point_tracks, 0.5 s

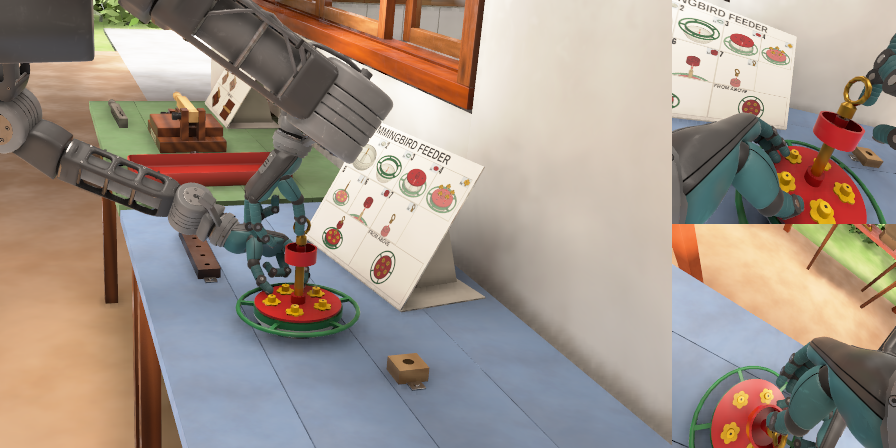R -87 15 1398, 27 88 38, -93 34 -13, 34, tips 16 21 125, 24 70 125, 6 70 125, -10 40 66. L -90 104 1493, 41 83 -39, -86 21 -46, 52, tips 16 -13 125, 24 -80 125, 6 -80 126, -10 -40 66. Base. Camera 640, 6 -94 -32
0: (260.4, 166.1, 1.352)
1: (297.6, 226.5, 1.402)
2: (266.7, 237.6, 1.395)
3: (0.016, 0.021, 0.125)
4: (0.024, 0.070, 0.125)
5: (0.006, 0.070, 0.125)
6: (-0.010, 0.040, 0.066)
10: (259.0, 225.6, 1.540)
11: (265.8, 286.7, 1.476)
12: (302.2, 277.0, 1.510)
13: (0.016, -0.013, 0.125)
14: (0.024, -0.080, 0.125)
15: (0.006, -0.080, 0.126)
16: (-0.010, -0.040, 0.066)
base: (0.000, 0.000, 0.000)

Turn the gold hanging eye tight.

0: (259.1, 162.6, 1.372)
1: (294.7, 222.7, 1.422)
2: (266.3, 232.8, 1.415)
3: (0.013, 0.025, 0.124)
10: (256.1, 231.9, 1.540)
11: (261.1, 293.7, 1.476)
12: (298.9, 284.2, 1.511)
13: (0.007, -0.011, 0.124)
14: (0.024, -0.081, 0.125)
15: (0.004, -0.081, 0.127)
16: (-0.010, -0.041, 0.066)
